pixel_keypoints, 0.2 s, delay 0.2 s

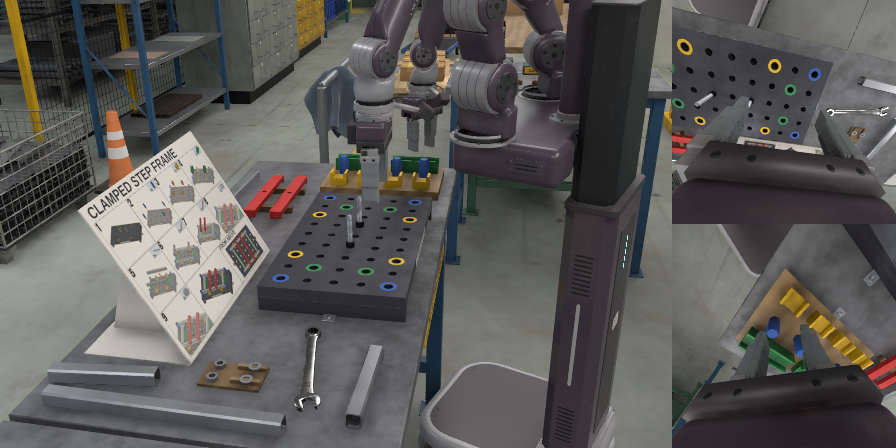R 214 -201 1772, 3 92 40, -79 26 -55, 45. L 71 -70 1265, 4 92 40, -21 40 -89, 94. Base. Camera 643, -3 -91 -40

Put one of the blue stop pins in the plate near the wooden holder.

R587309513594374510576381515 L527337558533445559526414556
